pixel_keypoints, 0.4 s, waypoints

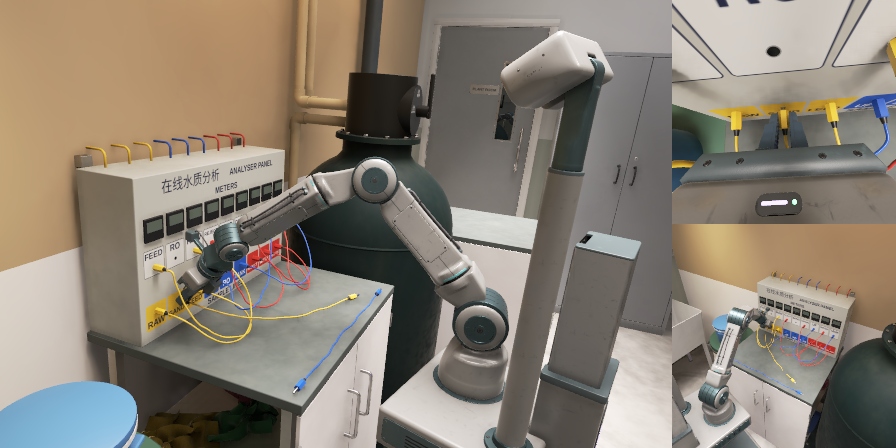R -376 184 1147, -62 64 45, 39 -25 89, 14. Base. Camera 605, 7 -96 -28

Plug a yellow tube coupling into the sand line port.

R367565510340608515345604504 B500500501
